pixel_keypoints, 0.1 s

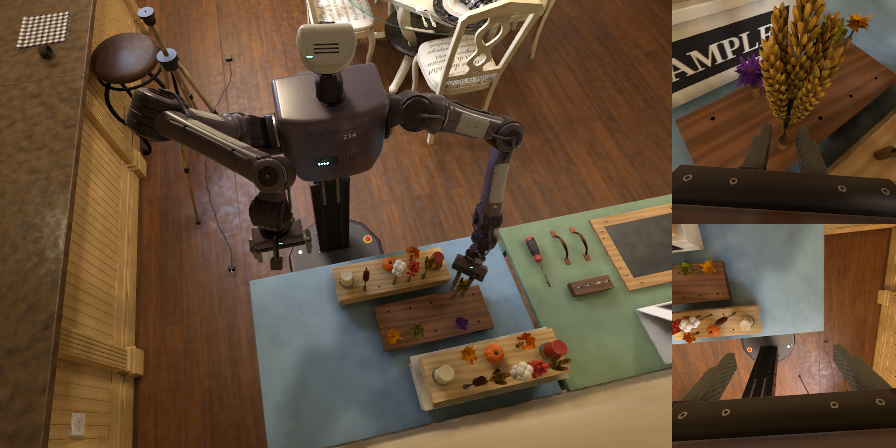R -127 70 991, 2 45 89, -98 18 -7, 110. L 430 237 1424, -34 89 29, -88 -41 24, 28. Base. Camera 1486, -3 -46 -89

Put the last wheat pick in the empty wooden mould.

R440508500474534500422549500 L633557502612597502625606502
